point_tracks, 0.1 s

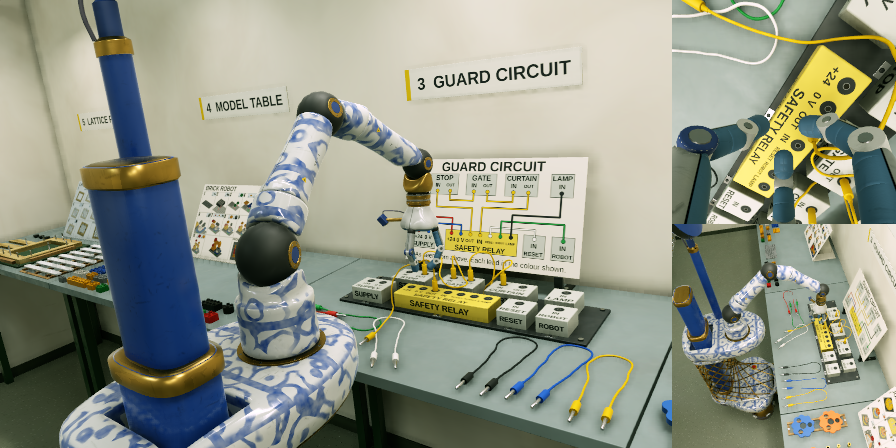R 211 101 1390, 5 99 15, 61 -15 78, 30, tips 0 -23 147, 20 12 146, -20 11 146. Base. Camera 1322, -12 -96 -24
0: (418.0, 215.9, 1.372)
1: (414.3, 265.4, 1.370)
2: (424.2, 261.3, 1.409)
3: (0.000, -0.023, 0.147)
4: (0.020, 0.012, 0.146)
5: (-0.020, 0.011, 0.146)
base: (0.000, 0.000, 0.000)

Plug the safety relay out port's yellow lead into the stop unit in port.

0: (413.6, 222.9, 1.373)
1: (405.8, 271.8, 1.356)
2: (415.8, 270.7, 1.396)
3: (0.000, -0.023, 0.146)
4: (0.020, 0.011, 0.146)
